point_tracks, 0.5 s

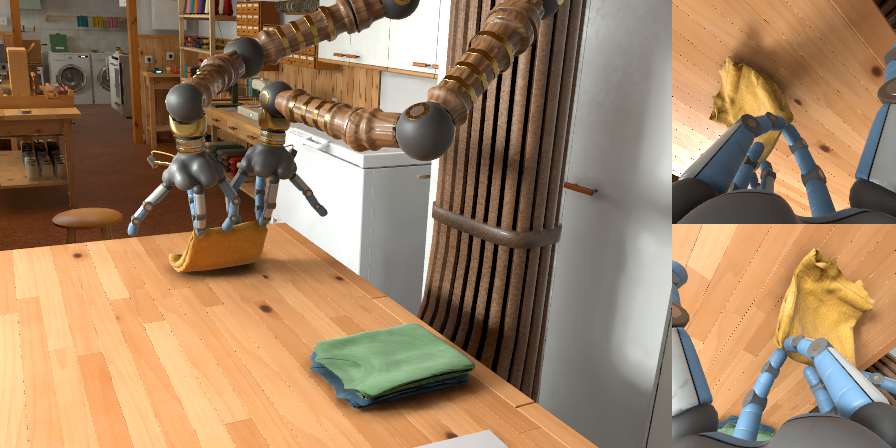R -306 9 1514, 2 93 38, 94 -15 30, 182, tips 0 -142 158, 13 0 180, 0 60 179, -7 0 177. L -175 -15 1604, -15 95 28, 93 4 37, 191, tips 0 151 152, 10 -1 178, 0 -60 179, -9 1 178. Base. Camera 1440, 3 -96 -28
0: (193.0, 175.9, 1.468)
1: (152.3, 233.7, 1.483)
2: (242.7, 220.3, 1.544)
3: (0.000, -0.142, 0.158)
4: (0.013, 0.000, 0.180)
5: (0.000, 0.060, 0.179)
6: (-0.007, 0.000, 0.177)
10: (267.7, 167.7, 1.571)
11: (303.3, 218.7, 1.643)
12: (217.2, 214.7, 1.565)
13: (0.000, 0.151, 0.152)
14: (0.010, -0.001, 0.178)
15: (0.000, -0.060, 0.179)
16: (-0.009, 0.001, 0.178)
base: (0.000, 0.000, 0.000)

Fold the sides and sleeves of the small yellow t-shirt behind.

0: (188.3, 155.0, 1.476)
1: (148.3, 213.5, 1.486)
2: (238.6, 200.4, 1.548)
4: (0.001, 0.000, 0.174)
6: (0.003, 0.000, 0.170)
10: (262.3, 149.0, 1.578)
11: (299.6, 200.4, 1.646)
12: (213.4, 197.0, 1.569)
14: (-0.003, 0.000, 0.170)
16: (0.003, 0.000, 0.171)
